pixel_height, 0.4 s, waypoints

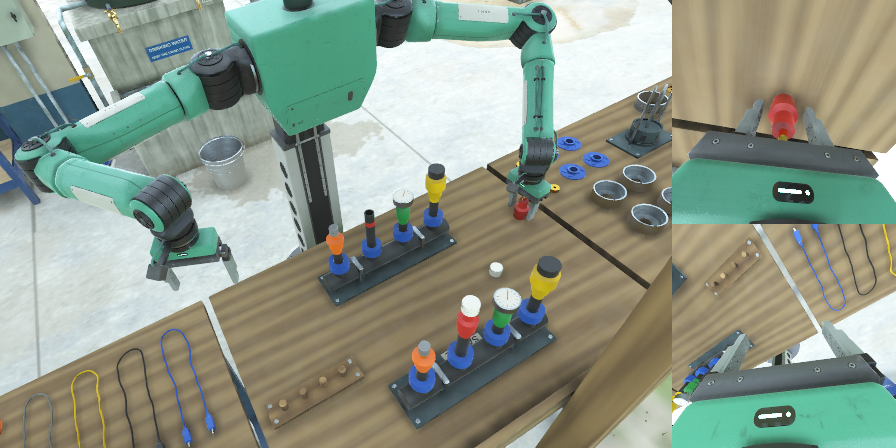R -329 661 508, 1 100 0, -100 1 -7, 108. L 448 954 918, 0 100 0, -51 0 86, 60. Base. Camera 983, -8 72 69, 99 11 0

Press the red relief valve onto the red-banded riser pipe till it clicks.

R204279322 L520208029500500500470 B500500500
